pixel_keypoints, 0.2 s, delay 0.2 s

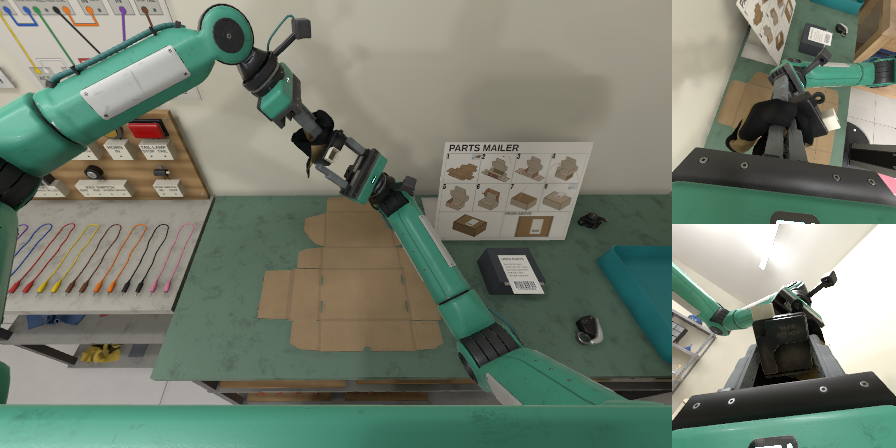R -10 -142 565, -72 -40 -56, 46 -89 5, 63. L -33 -175 547, 61 47 64, 9 76 -64, 3. Base. Head 0 50. Camera 738, 0 -64 -77

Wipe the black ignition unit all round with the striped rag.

R532435495485415495501366494 L434302487481379491482371485 B500500500
